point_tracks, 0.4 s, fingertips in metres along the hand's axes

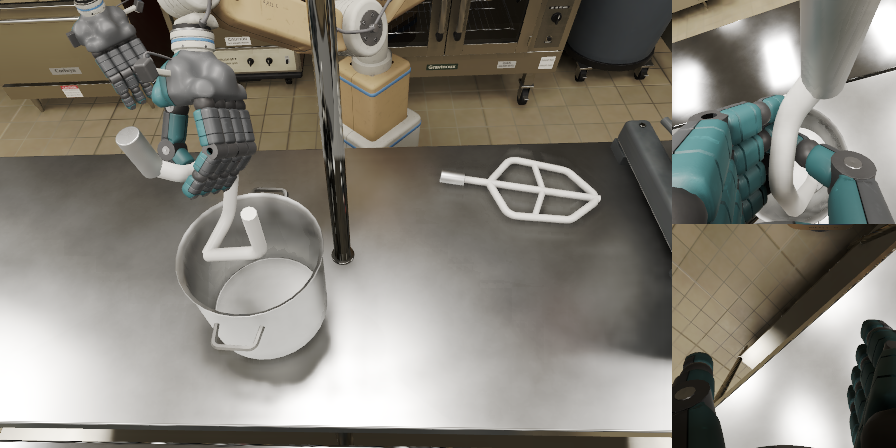R -538 -377 1205, 6 60 80, 69 56 -47, 156, tips 0 -96 181, 43 93 184, 14 93 184, -14 93 184, -43 93 184. L -196 -68 704, 3 98 19, -95 -3 32, 0, tips 0 9 177, 43 -6 182, 14 -6 182, -14 -6 182, -43 -5 182. Camera 918, -6 -60 -80
0: (103.6, 32.6, 1.109)
1: (109.0, 62.1, 1.247)
2: (141.9, 90.4, 1.164)
3 thumb: (0.000, -0.096, 0.181)
4 index: (0.043, 0.093, 0.184)
5 middle: (0.014, 0.093, 0.184)
6 ring: (-0.014, 0.093, 0.184)
7 little: (-0.043, 0.093, 0.184)
10: (196.7, 94.8, 0.681)
11: (198.1, 177.7, 0.707)
12: (209.6, 177.7, 0.701)
13 thumb: (0.000, 0.009, 0.177)
14 index: (0.043, -0.006, 0.182)
15 middle: (0.014, -0.006, 0.182)
16 ring: (-0.014, -0.006, 0.182)
17 little: (-0.043, -0.005, 0.182)

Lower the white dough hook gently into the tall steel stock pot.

0: (103.9, 32.4, 1.109)
1: (109.2, 62.0, 1.246)
2: (142.1, 90.2, 1.163)
10: (229.6, 136.3, 0.757)
11: (222.6, 207.6, 0.792)
12: (232.3, 209.7, 0.784)
13 thumb: (0.000, -0.008, 0.168)
14 index: (0.043, 0.001, 0.179)
15 middle: (0.014, 0.001, 0.178)
16 ring: (-0.014, 0.002, 0.178)
17 little: (-0.043, 0.001, 0.179)
